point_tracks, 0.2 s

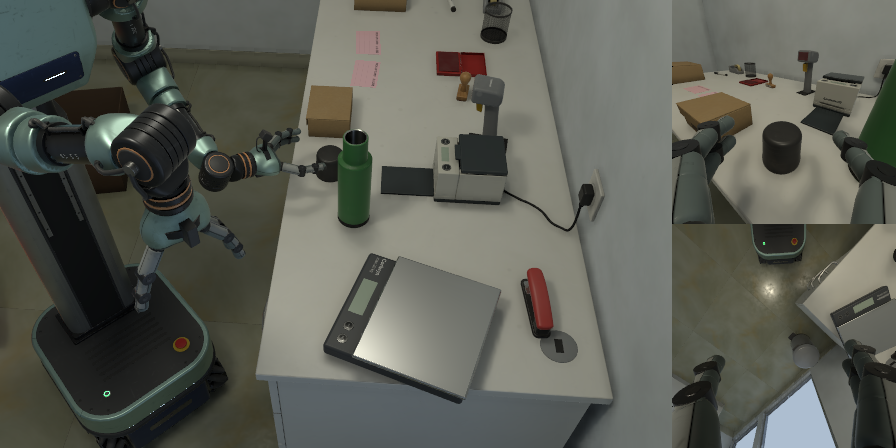R -201 67 913, 0 66 76, 76 -49 43, 126, tips 0 -75 146, 12 74 147, -12 74 147. L -70 -175 1596, 84 -25 48, 51 66 -56, 108, tips 0 63 146, 12 -62 147, -12 -62 147. Camera 1195, 0 -66 -75
0: (172.4, 213.2, 0.822)
1: (141.2, 300.4, 0.882)
2: (232.4, 244.7, 0.944)
3: (0.000, -0.075, 0.146)
4: (0.012, 0.074, 0.147)
5: (-0.012, 0.074, 0.147)
10: (260.9, 160.4, 1.539)
11: (319.1, 166.3, 1.560)
12: (293.1, 134.5, 1.631)
13: (0.000, 0.063, 0.146)
14: (0.012, -0.062, 0.147)
15: (-0.012, -0.062, 0.147)

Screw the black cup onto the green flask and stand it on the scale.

0: (172.0, 213.3, 0.822)
1: (141.0, 300.6, 0.881)
2: (232.2, 244.8, 0.944)
10: (263.5, 160.0, 1.547)
11: (320.9, 168.4, 1.572)
12: (295.3, 136.9, 1.644)
13: (0.000, 0.063, 0.145)
14: (0.012, -0.062, 0.146)
15: (-0.012, -0.062, 0.146)
